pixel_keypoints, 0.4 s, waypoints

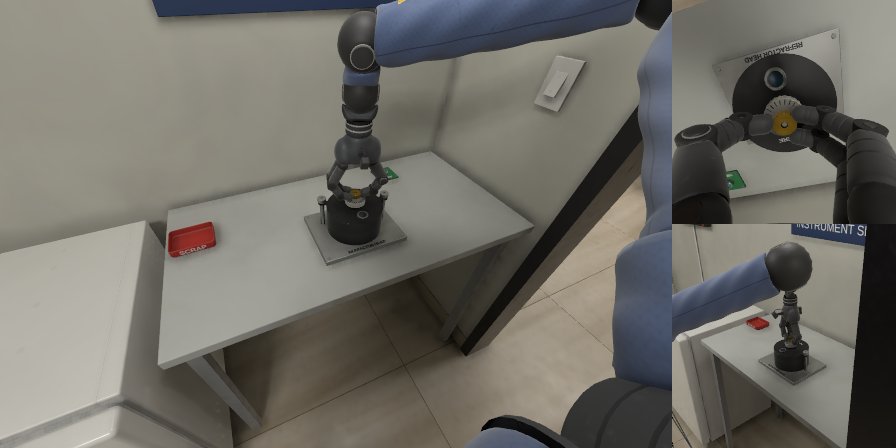R 53 -77 732, 1 74 68, -100 6 -5, 19, tips 0 -23 158, 15 18 160, -15 17 160. Base. Head -13 43. Camera 569, 0 -73 -68

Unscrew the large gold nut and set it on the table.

R520396501520453508515459493t500509496i500493497m500494498
